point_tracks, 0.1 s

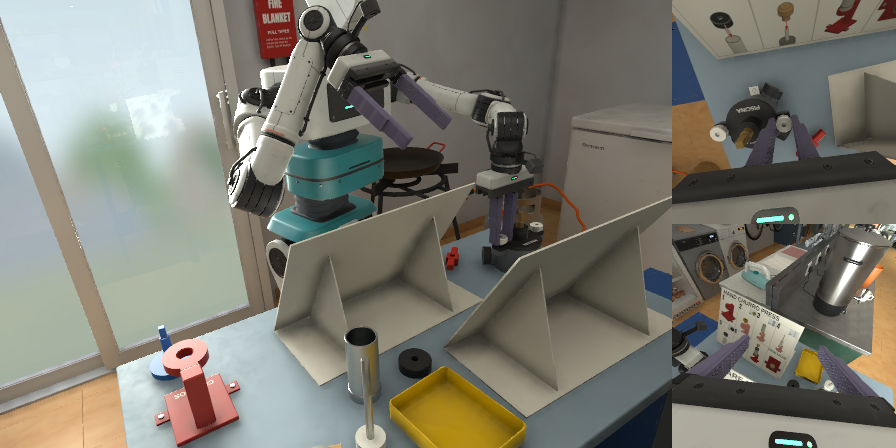R 143 -154 710, 67 71 -21, -61 37 -70, 128. L 386 31 1027, 8 91 41, -88 26 -39, 29. Base. Camera 574, -8 -91 -41
0: (372.2, 80.0, 0.735)
1: (443.2, 118.5, 0.761)
2: (399.9, 138.5, 0.658)
10: (503.6, 187.8, 0.978)
11: (492.1, 238.9, 1.017)
12: (507.4, 233.2, 1.036)
base: (0.000, 0.000, 0.000)

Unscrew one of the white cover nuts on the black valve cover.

0: (372.0, 80.1, 0.735)
1: (443.0, 118.6, 0.761)
2: (399.7, 138.6, 0.658)
10: (503.7, 188.0, 0.977)
11: (497.0, 240.0, 1.011)
12: (502.6, 232.7, 1.042)
